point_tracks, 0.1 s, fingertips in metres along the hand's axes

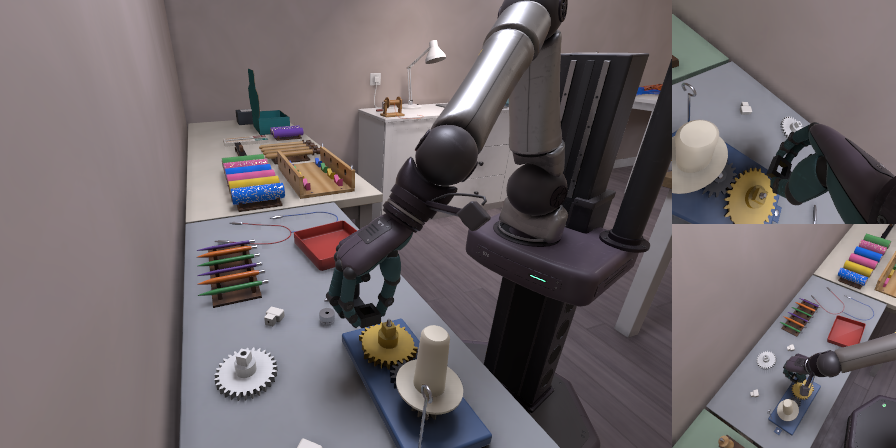R 43 123 523, 2 90 43, -94 16 -30, 25, tips 15 26 125, 23 65 125, 6 66 125, -9 40 58, -21 40 53. Camera 435, -1 -90 -43
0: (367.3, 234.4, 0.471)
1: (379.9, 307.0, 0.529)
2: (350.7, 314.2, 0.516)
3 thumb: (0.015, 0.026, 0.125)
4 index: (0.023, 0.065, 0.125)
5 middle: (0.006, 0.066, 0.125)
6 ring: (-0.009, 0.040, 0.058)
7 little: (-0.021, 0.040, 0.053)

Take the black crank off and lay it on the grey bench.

0: (325.6, 259.7, 0.468)
1: (338.0, 331.2, 0.524)
2: (317.5, 336.5, 0.515)
3 thumb: (0.017, 0.049, 0.118)
4 index: (0.022, 0.054, 0.122)
5 middle: (0.006, 0.056, 0.122)
6 ring: (-0.010, 0.041, 0.057)
7 little: (-0.021, 0.040, 0.052)
